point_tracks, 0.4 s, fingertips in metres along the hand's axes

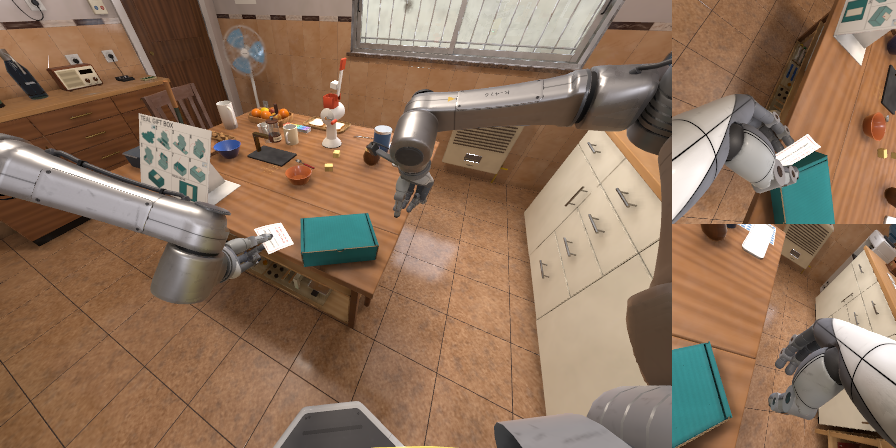R 182 -42 614, -12 78 61, 70 -37 61, 35, tips 14 25 134, 26 76 135, 7 76 136, -11 43 71. L -183 43 559, 55 -32 77, 63 -46 -63, 27, tips 15 -29 134, 26 -72 136, 7 -73 135, -11 -43 71. Base. Head -5 44. Camera 593, 0 -71 -70
0: (416.5, 166.9, 0.540)
1: (396.0, 211.2, 0.597)
2: (406.3, 204.7, 0.630)
3 thumb: (0.014, 0.025, 0.134)
4 index: (0.026, 0.076, 0.135)
5 middle: (0.007, 0.076, 0.136)
6 ring: (-0.011, 0.043, 0.071)
10: (215.5, 261.9, 0.466)
11: (265.7, 236.1, 0.544)
12: (257.8, 243.9, 0.574)
13 thumb: (0.015, -0.029, 0.134)
14 index: (0.026, -0.072, 0.136)
15 middle: (0.007, -0.073, 0.135)
16 ring: (-0.011, -0.043, 0.071)
base: (0.000, 0.000, 0.000)
head: (-0.085, 0.775)

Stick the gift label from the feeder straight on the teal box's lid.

0: (415.9, 166.5, 0.541)
1: (395.6, 210.9, 0.597)
2: (405.9, 204.4, 0.631)
3 thumb: (0.015, 0.025, 0.134)
10: (215.0, 261.7, 0.468)
11: (265.1, 235.9, 0.546)
12: (257.2, 243.7, 0.576)
14 index: (0.025, -0.073, 0.136)
15 middle: (0.007, -0.073, 0.136)
